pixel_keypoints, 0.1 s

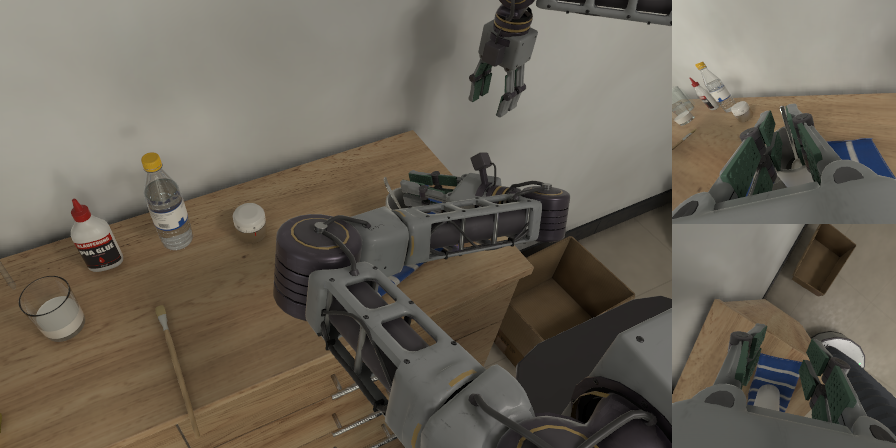R 310 -250 1089, 0 67 75, 67 55 -50, 55. L 145 -63 1005, -78 -20 60, 58 -60 55, 18. Camera 1707, -1 -66 -75

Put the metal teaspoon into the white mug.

R669227500 L646458485592429490576456481
